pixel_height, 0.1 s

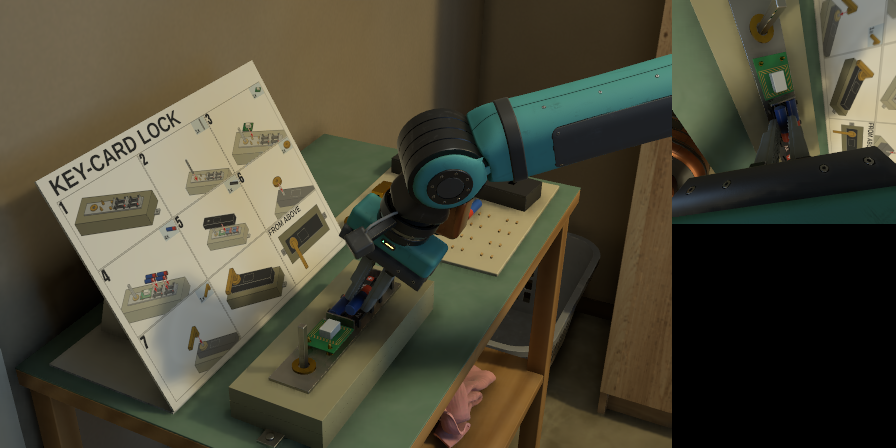R 22 619 900, -37 91 20, -80 -42 44, 13. Camera 701, -1 50 87, 100 2 0

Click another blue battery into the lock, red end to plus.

R361295080500500500487
